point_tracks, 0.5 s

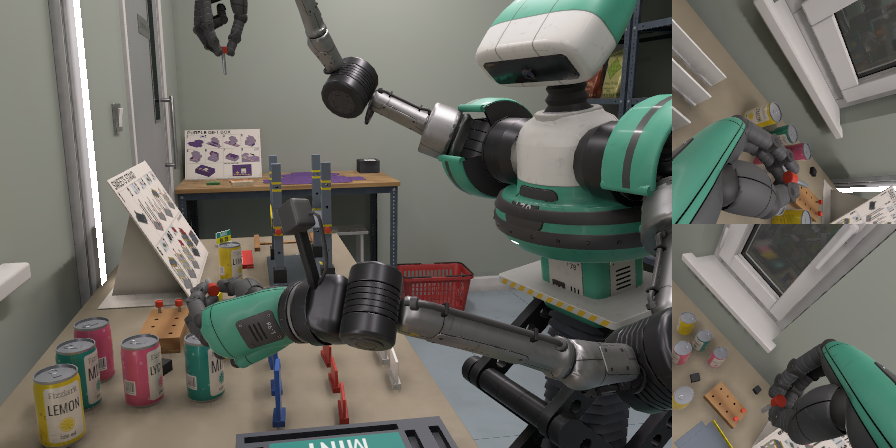R -184 -290 973, 1 98 21, -92 9 -38, 4, tips 15 37 124, 24 58 126, 5 55 125, -10 43 56, -22 42 51. L -136 77 673, -39 -19 90, 83 -50 25, 4, tips 15 -37 125, 24 -58 126, 6 -55 125, -10 -43 56, -22 -42 51. Base. Camera 1229, -2 -98 -20
0: (218.9, -31.7, 0.948)
1: (230.1, 46.4, 0.978)
2: (215.5, 46.1, 0.969)
3: (0.015, 0.037, 0.124)
4: (0.024, 0.058, 0.126)
5: (0.005, 0.055, 0.125)
6: (-0.010, 0.043, 0.056)
7: (-0.022, 0.042, 0.051)
10: (240.9, 326.7, 0.565)
11: (224.7, 284.8, 0.677)
12: (205.9, 296.1, 0.670)
13: (0.015, -0.037, 0.125)
14: (0.024, -0.058, 0.126)
15: (0.006, -0.055, 0.125)
16: (-0.010, -0.043, 0.056)
17: (-0.022, -0.042, 0.051)
base: (0.000, 0.000, 0.000)

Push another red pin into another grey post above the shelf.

0: (218.9, -31.7, 0.948)
1: (228.8, 46.4, 0.977)
2: (216.7, 46.2, 0.969)
3: (0.017, 0.049, 0.121)
4: (0.022, 0.048, 0.123)
5: (0.006, 0.052, 0.123)
6: (-0.010, 0.042, 0.056)
7: (-0.021, 0.042, 0.051)
10: (240.9, 326.7, 0.565)
11: (223.1, 285.8, 0.676)
12: (207.6, 295.0, 0.671)
13: (0.018, -0.049, 0.121)
14: (0.022, -0.048, 0.122)
15: (0.006, -0.053, 0.124)
16: (-0.010, -0.044, 0.056)
17: (-0.021, -0.041, 0.051)
base: (-0.011, -0.056, -0.048)
